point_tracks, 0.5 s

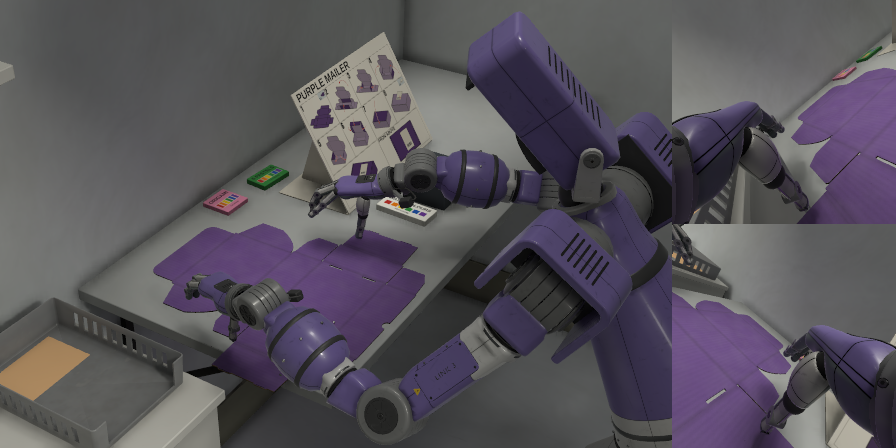R 1 -4 2219, -39 74 55, -90 -44 -4, 94, tips 15 -7 124, 21 102 126, 4 102 125, -12 102 122. L -223 166 1957, -26 58 77, 58 74 -35, 95, tips 15 8 124, 21 -102 126, 4 -102 125, -12 -102 122. Base. Camera 1273, 0 -84 -54
0: (358.0, 178.1, 2.152)
1: (359.7, 232.9, 2.221)
2: (311.4, 209.4, 2.216)
3: (0.015, -0.007, 0.124)
4: (0.021, 0.102, 0.126)
5: (0.004, 0.102, 0.125)
6: (-0.012, 0.102, 0.122)
10: (227.9, 276.9, 1.865)
11: (232.9, 335.0, 1.937)
12: (199.9, 288.2, 1.978)
13: (0.015, 0.008, 0.124)
14: (0.021, -0.102, 0.126)
15: (0.004, -0.102, 0.125)
16: (-0.012, -0.102, 0.122)
base: (0.000, 0.000, 0.000)

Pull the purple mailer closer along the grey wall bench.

0: (344.3, 171.0, 2.197)
1: (341.2, 223.6, 2.270)
2: (295.8, 197.6, 2.258)
4: (0.021, 0.102, 0.125)
6: (-0.013, 0.102, 0.122)
10: (219.3, 270.9, 1.892)
11: (222.2, 327.0, 1.968)
12: (192.1, 279.4, 2.006)
14: (0.021, -0.101, 0.125)
15: (0.004, -0.101, 0.125)
16: (-0.012, -0.101, 0.122)
